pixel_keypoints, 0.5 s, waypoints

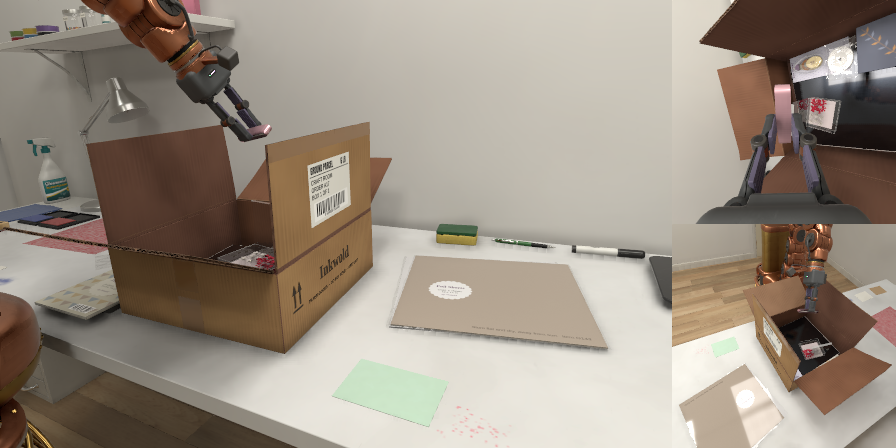R -160 -173 787, 54 65 53, -45 76 -46, 18. Camera 374, -5 -96 -29

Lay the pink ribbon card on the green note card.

R368223366438291365430314369
